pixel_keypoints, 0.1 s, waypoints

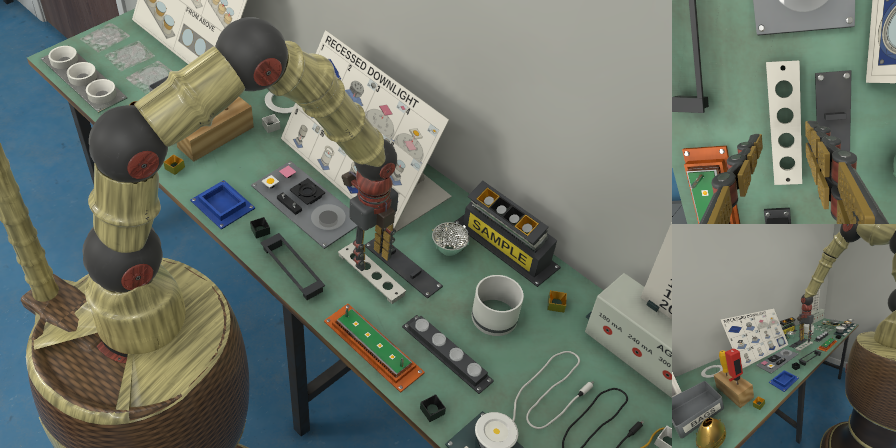R 76 66 1847, 0 68 73, 77 -47 43, 50. Base. Camera 2287, -1 -67 -74

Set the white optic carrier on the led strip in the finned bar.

R536489503522558503547535503 B500500500
